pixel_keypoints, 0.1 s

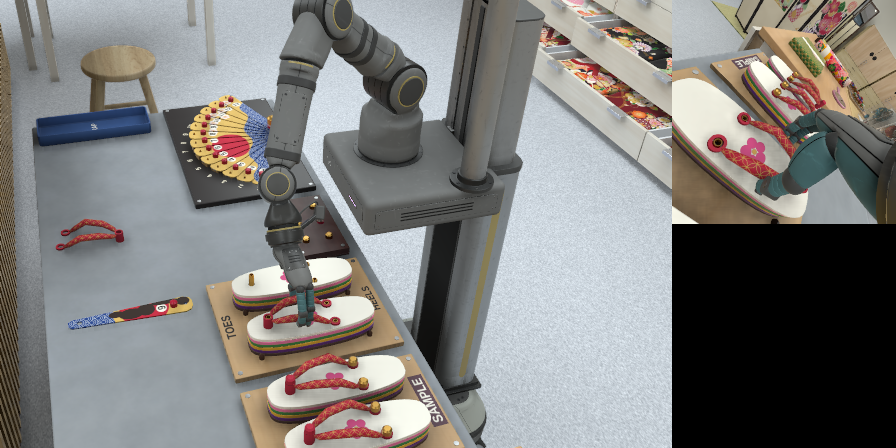R -64 145 1333, -6 81 58, 33 56 -76, 58, tips 13 4 104, 18 75 105, 3 73 105. Base. Camera 984, 5 -80 -60

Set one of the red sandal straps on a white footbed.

R465542500457606496468641505t500507500i500496500m500498500 B500500500
